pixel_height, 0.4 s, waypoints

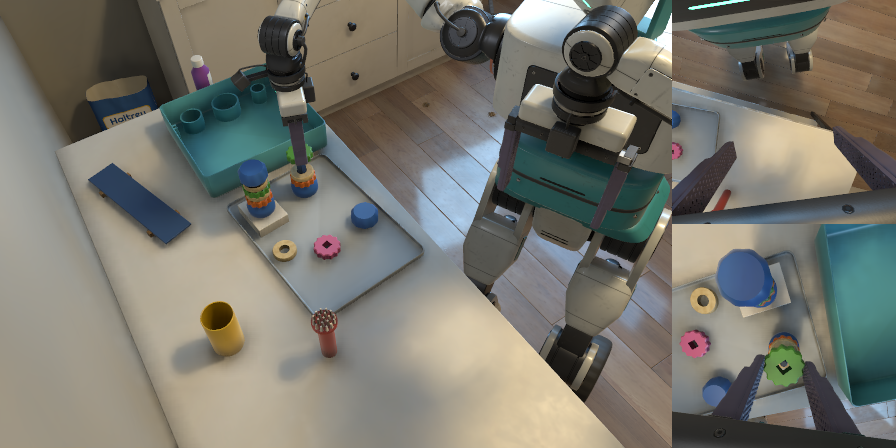R -135 818 870, 0 100 0, -18 0 98, 51. L 261 652 563, 0 100 0, 82 0 -57, 128. Base. Camera 946, -6 77 63, 100 7 0

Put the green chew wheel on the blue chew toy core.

R299156105500500500489 L549197294 B500500500
